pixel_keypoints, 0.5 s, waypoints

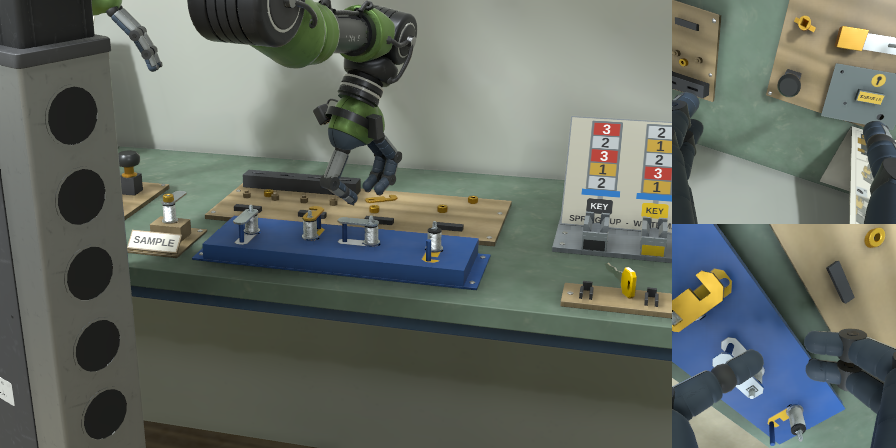R 39 -37 1464, 10 89 44, 70 -38 61, 30, tips 0 -24 130, 12 23 131, -12 23 131. L -363 -252 1630, 16 93 34, -98 11 15, 126, tips 0 75 145, 12 -74 147, -12 -74 147. Base. Camera 552, -1 -94 -35

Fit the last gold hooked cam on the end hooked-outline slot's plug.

R528328556519444559549440538t500500500i500500500m500500500 L257154500 B500500500
